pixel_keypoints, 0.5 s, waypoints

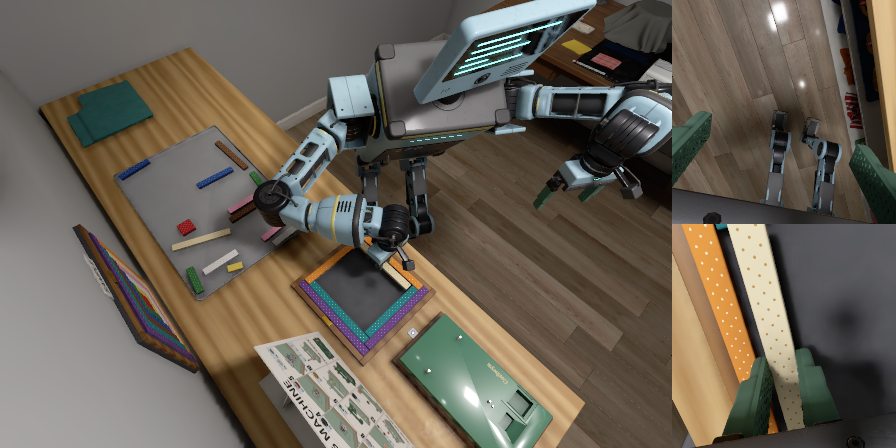R 135 109 1001, -2 53 85, -74 57 -37, 21. L 536 -57 825, -3 53 85, -98 15 -12, 110. Base. Camera 948, 3 -53 -85

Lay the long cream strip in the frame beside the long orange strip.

R551528509548553507541562510 L756412500 B500500500
